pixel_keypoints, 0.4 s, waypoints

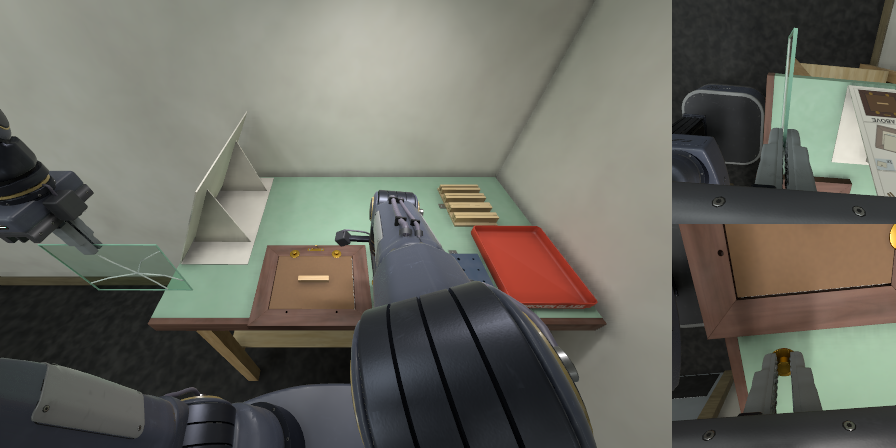R 99 132 585, 0 69 72, 0 -72 69, 11. L -434 38 436, 0 70 72, 0 -72 70, 2. Base. Head 0 46. Camera 1451, 0 -70 -72

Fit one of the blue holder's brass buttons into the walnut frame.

R476560440479611455480599443 L193451498258526495251536503 B500500500 E501500
